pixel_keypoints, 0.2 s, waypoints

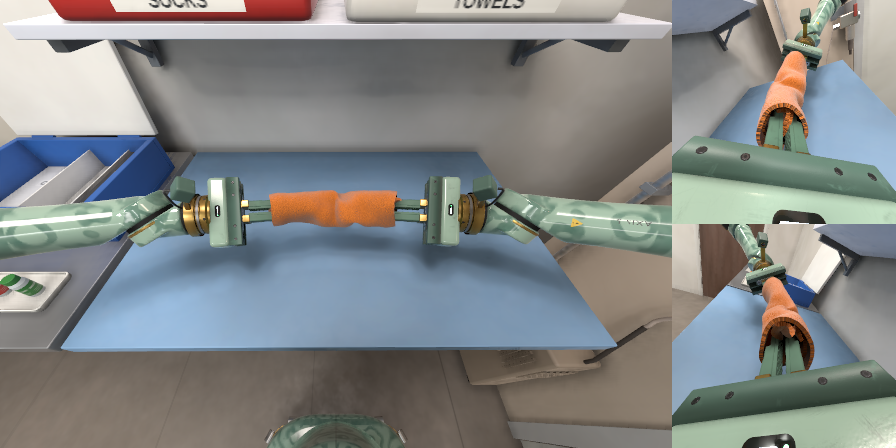R 83 -26 401, -97 -6 22, 9 -99 12, 7. L -88 -25 400, 97 -8 23, 10 99 -11, 5. Base. Head 0 50. Camera 1230, 0 -64 -77

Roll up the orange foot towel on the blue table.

R611483547542497569542480568 L385485548454497569454481569 B500500500
